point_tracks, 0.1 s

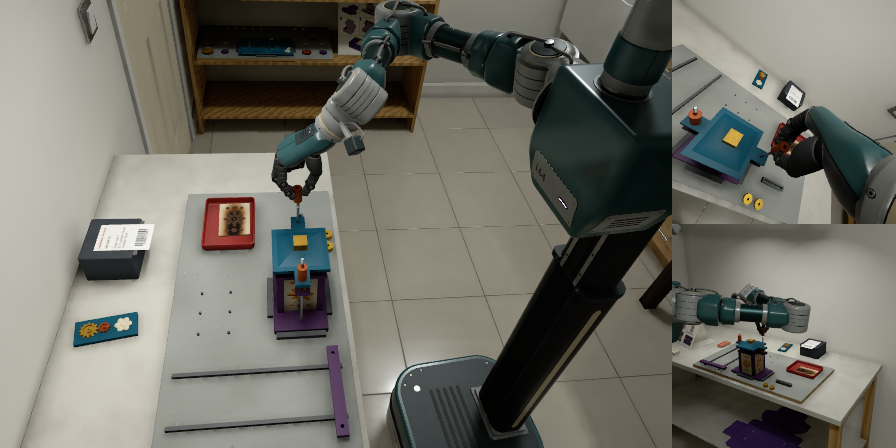R -73 -64 972, -5 70 71, -99 3 -10, 9, tips 15 34 124, 24 58 125, 6 59 125, -10 43 56, -22 41 51. Base. Camera 916, 6 -70 -71
0: (296.9, 137.9, 0.887)
1: (304.6, 189.2, 0.974)
2: (289.2, 189.6, 0.971)
3: (0.015, 0.034, 0.124)
4: (0.024, 0.058, 0.125)
5: (0.006, 0.059, 0.125)
6: (-0.010, 0.043, 0.056)
7: (-0.022, 0.041, 0.051)
base: (0.000, 0.000, 0.000)

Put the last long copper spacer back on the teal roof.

0: (296.8, 139.3, 0.888)
1: (302.0, 190.6, 0.974)
2: (291.5, 190.8, 0.972)
3: (0.016, 0.043, 0.120)
4: (0.023, 0.053, 0.123)
5: (0.006, 0.055, 0.122)
6: (-0.010, 0.042, 0.057)
7: (-0.021, 0.041, 0.052)
